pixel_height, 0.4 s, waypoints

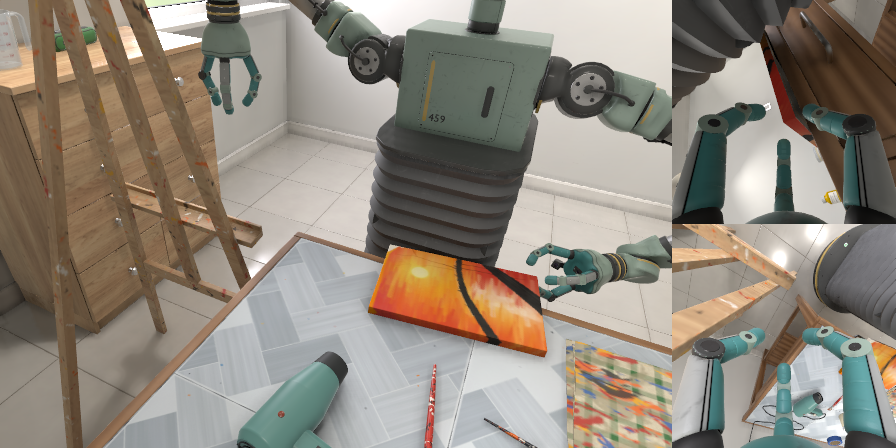R -196 286 861, 0 100 0, 91 0 -42, 49, tips 0 -33 147, 28 16 146, -28 16 146. L 435 541 662, -97 0 -24, 0 100 0, 50, tips 0 33 147, 28 -16 147, -28 -16 147. Camera 559, 3 55 83, 100 -5 0

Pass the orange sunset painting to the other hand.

R234099270503507490501t500500499i500500500m500500500 L529278016500499500501i501500500m500499500
